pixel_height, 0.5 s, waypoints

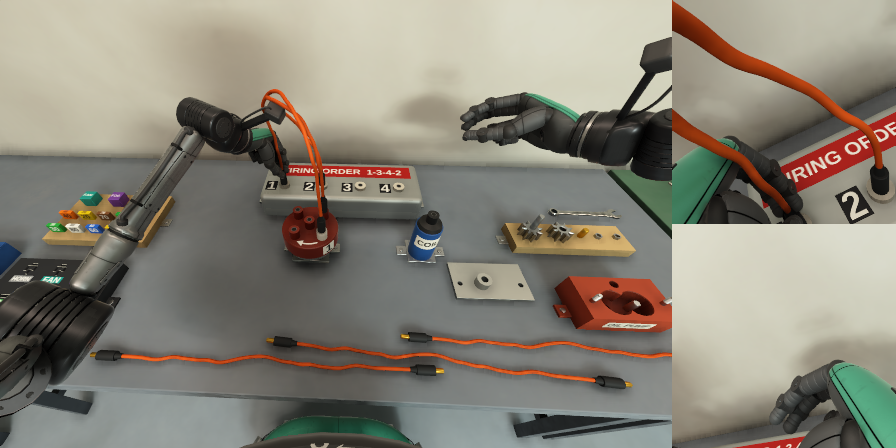R 222 232 418, -89 40 22, 21 -6 98, 23, tips 15 28 124, 24 66 125, 6 66 125, -10 40 66, -21 39 59. L -126 385 502, 28 96 2, -3 3 -100, 3, tips 17 -38 123, 24 -54 125, 6 -59 125, -10 -42 59, -22 -40 53. Base. Camera 499, 0 75 66, 100 0 0

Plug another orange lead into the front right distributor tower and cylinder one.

R469126265499500500501t500499500i500500500m500500500r500500500l501500500 L280170112499500500497t498497500i499502500m500504500r500501502l501500502 B500500500
